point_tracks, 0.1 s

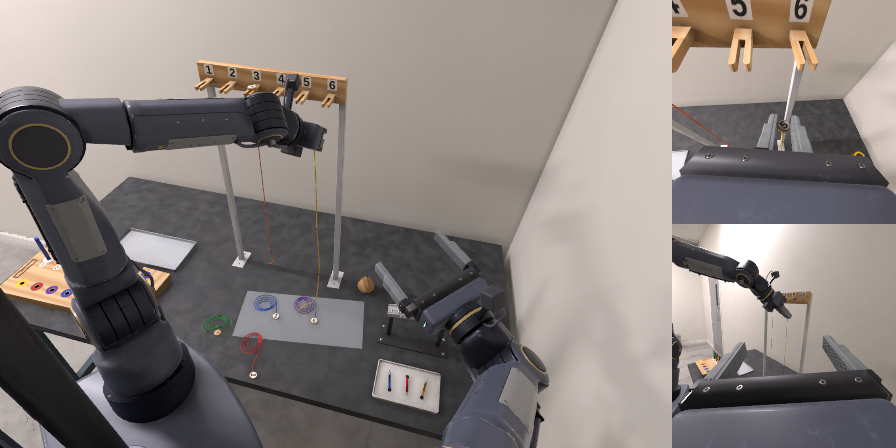R 125 51 644, -50 -69 52, 87 -42 28, 110. L -50 -185 874, 32 -3 95, 91 28 -30, 19. Camera 1001, 3 -76 -65
0: (459.9, 312.8, 0.582)
1: (378.3, 271.6, 0.626)
2: (442.4, 236.9, 0.663)
10: (289.6, 129.6, 0.761)
11: (320.5, 141.9, 0.869)
12: (304.9, 138.2, 0.880)

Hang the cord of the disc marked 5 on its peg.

0: (459.9, 312.8, 0.582)
1: (378.2, 271.5, 0.626)
2: (442.4, 236.9, 0.663)
10: (281.8, 107.4, 0.731)
11: (312.2, 121.0, 0.842)
12: (297.8, 117.9, 0.851)
